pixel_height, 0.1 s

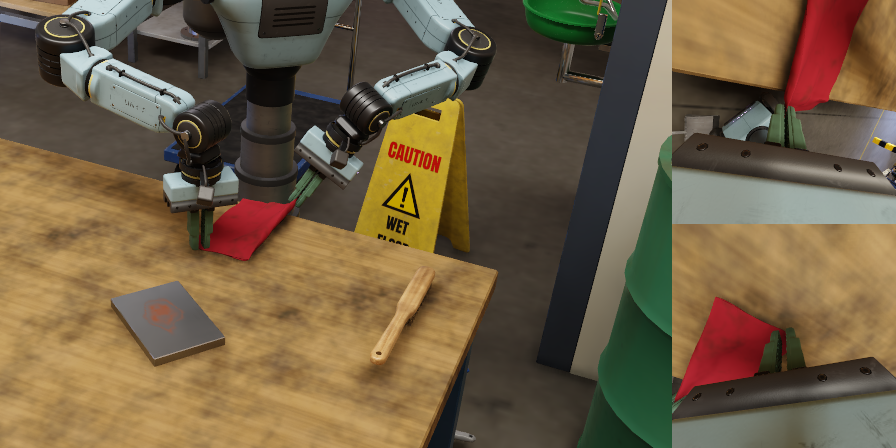R -155 870 1371, -1 100 0, -91 -1 -41, 8. L 2 865 1526, -51 86 -6, -83 -47 31, 3. Camera 885, 4 51 86, 100 -8 0

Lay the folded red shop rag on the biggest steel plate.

R201241011500500500495 L297197020500500500499
